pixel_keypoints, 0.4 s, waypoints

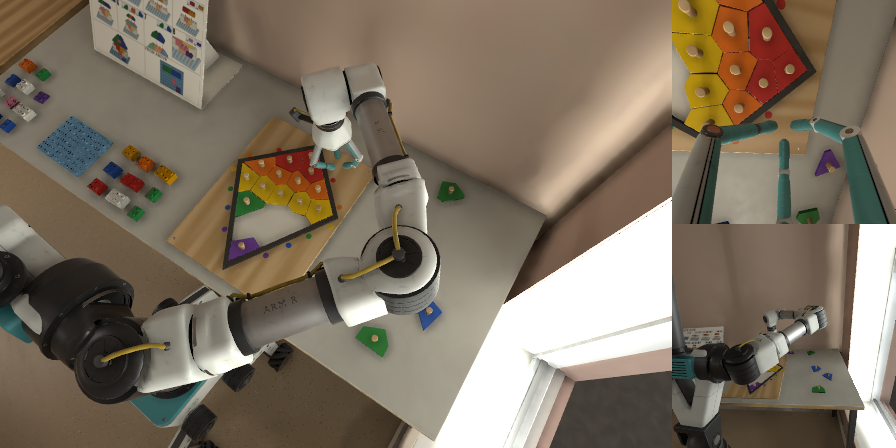R 5 -149 1014, 9 27 96, 81 -58 9, 21, tips 0 -17 199, 15 8 199, -15 9 199. Base. Camera 941, -1 -40 -92

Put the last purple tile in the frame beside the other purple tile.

R557354534553394531562378530t500501500i500500500m500500500 B500500500
